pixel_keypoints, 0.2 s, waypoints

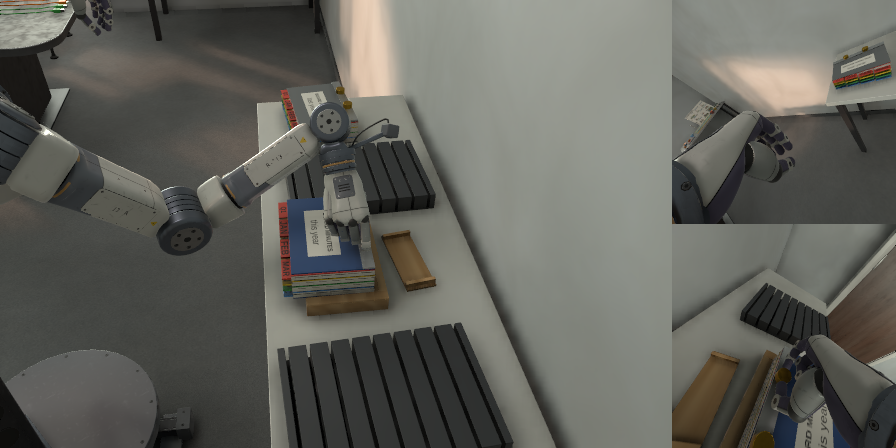R 49 33 1061, 18 76 62, 8 62 -78, 9, tips 17 29 107, 19 63 109, 6 45 63, -10 43 56, -22 42 51. L -548 -459 1347, 11 66 74, -67 60 -44, 10, tips 15 -35 124, 21 -59 126, 4 -60 125, -12 -60 121, -28 -62 109. Base. Camera 818, 0 -76 -65

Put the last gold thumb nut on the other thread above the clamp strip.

R517445504527521496525531503t500501500i500498499m500500500r500500500l501499500 L244137500260211498272200501t500500500i500500500m500500500r500500500l500500500 B500500500
